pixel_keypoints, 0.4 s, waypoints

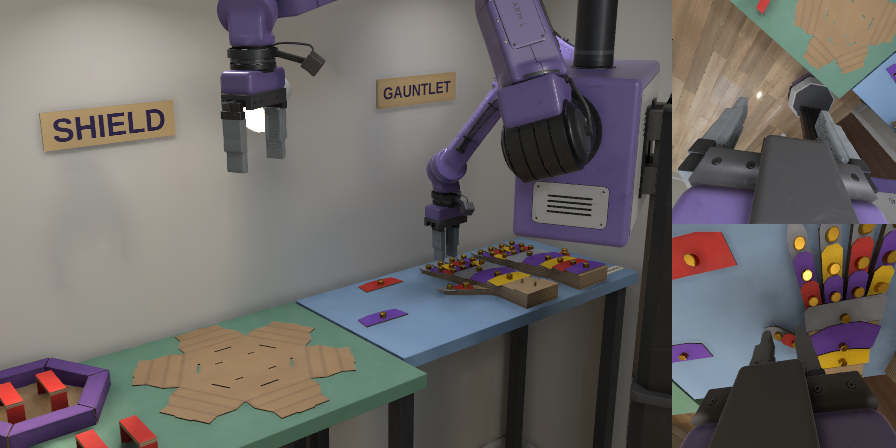R 261 69 1866, 3 96 29, 80 -19 56, 30. L -112 -96 1109, 2 96 28, 44 -26 86, 94. Base. Camera 687, -2 -96 -28

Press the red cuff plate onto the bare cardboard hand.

R552477513545551512560544512 L417271500441388500399410500 B500500500
